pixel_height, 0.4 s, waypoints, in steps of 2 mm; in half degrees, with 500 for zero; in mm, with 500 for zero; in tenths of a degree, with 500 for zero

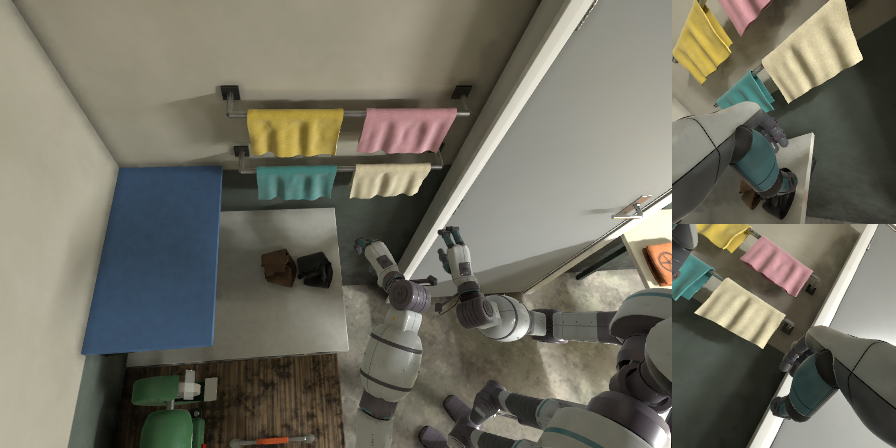R 445 1148 583, -11 59 80, -7 -81 59, 50, tips 21 23 153, 30 93 155, 6 93 154. L 197 1146 517, -19 92 33, 46 38 -80, 48, tips 22 -24 153, 30 -93 154, 6 -93 155. Base. Camera 2227, 7 87 48, 100 -8 0

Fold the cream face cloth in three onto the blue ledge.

R434235546532480507501t500500500i500500500m500500500 L369236548549503527502t500501500i500499500m500500500 B500500500
